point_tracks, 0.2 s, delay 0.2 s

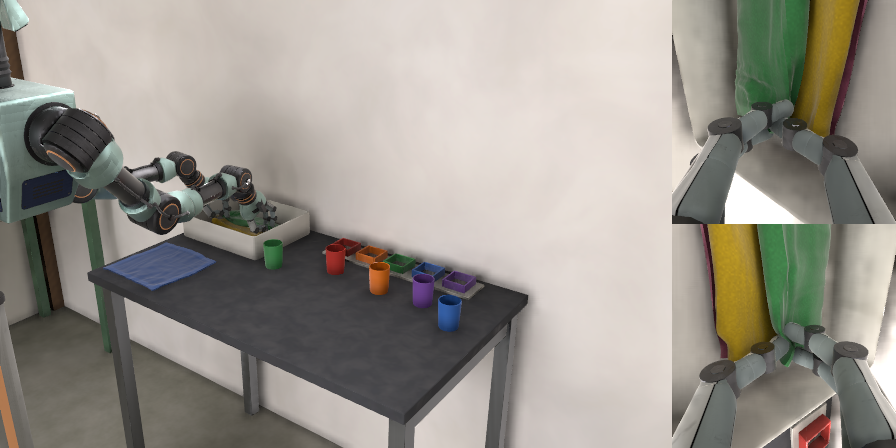R -209 8 2056, 28 56 78, 49 -78 38, 0, tips 0 -4 144, 12 8 148, -12 14 144. L -352 -33 2157, 42 60 68, -49 78 -38, 0, tips 0 -5 141, 12 0 145, -12 -16 144. Base. Camera 844, -1 -92 -38
0: (250.1, 202.2, 1.962)
1: (263.4, 228.2, 2.052)
2: (266.9, 222.9, 2.059)
3: (0.000, -0.004, 0.144)
4: (0.012, 0.008, 0.148)
5: (-0.012, 0.014, 0.144)
10: (201.4, 188.4, 2.075)
11: (220.9, 215.0, 2.153)
12: (224.4, 210.1, 2.161)
13: (0.000, -0.005, 0.141)
14: (0.012, 0.000, 0.145)
15: (-0.012, -0.016, 0.144)
base: (0.000, 0.000, 0.000)

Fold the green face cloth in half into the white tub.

0: (249.9, 200.4, 1.960)
1: (258.8, 233.0, 2.040)
2: (271.2, 214.8, 2.067)
3: (0.000, -0.034, 0.145)
4: (0.012, 0.033, 0.146)
5: (-0.012, 0.033, 0.146)
10: (201.2, 186.7, 2.073)
11: (216.4, 219.4, 2.142)
12: (228.4, 202.6, 2.167)
13: (0.000, 0.034, 0.145)
14: (0.012, -0.030, 0.146)
15: (-0.012, -0.032, 0.146)
